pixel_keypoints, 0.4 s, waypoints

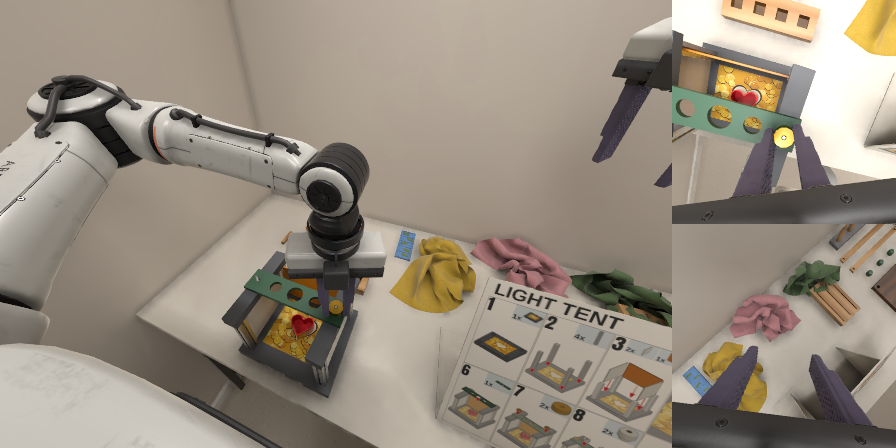R 447 -90 334, 33 65 68, 27 63 -73, 69. L 0 149 403, 0 76 66, 100 -1 1, 24. Base. Head 22 41. Camera 566, 0 -75 -66

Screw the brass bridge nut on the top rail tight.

R855276499762391500837430501 L499561502504627494494619512 B500500500
